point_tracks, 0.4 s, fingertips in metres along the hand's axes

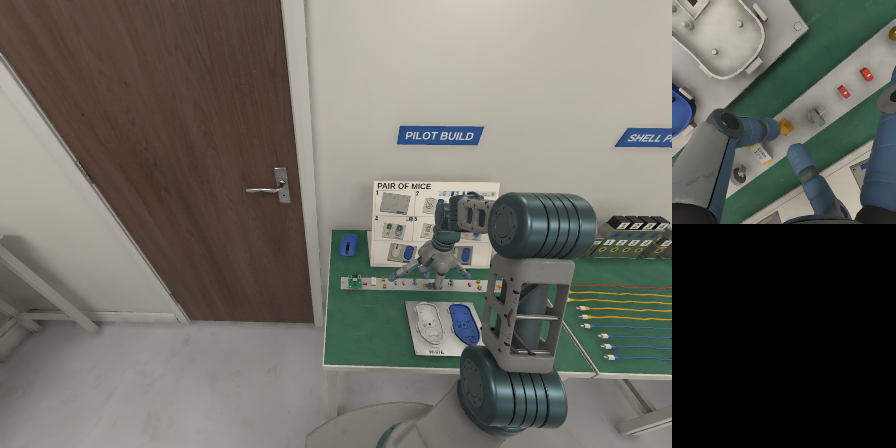R 298 180 823, 0 76 65, -3 -65 76, 17, tips 0 -18 157, 123 0 140, 0 18 157, -123 0 140. Base. Camera 708, 0 -76 -64
0: (437.2, 253.3, 0.745)
1: (429.4, 283.6, 0.809)
2: (425.8, 274.2, 0.837)
3 thumb: (0.000, -0.018, 0.157)
4 index: (0.123, 0.000, 0.140)
5 middle: (0.000, 0.018, 0.157)
6 ring: (-0.123, 0.000, 0.140)
base: (0.000, 0.000, 0.000)

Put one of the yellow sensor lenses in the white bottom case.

0: (435.3, 257.5, 0.755)
1: (427.9, 287.2, 0.818)
2: (424.2, 277.4, 0.848)
3 thumb: (0.000, -0.019, 0.157)
4 index: (0.123, 0.000, 0.138)
5 middle: (0.000, 0.019, 0.157)
6 ring: (-0.123, 0.000, 0.138)
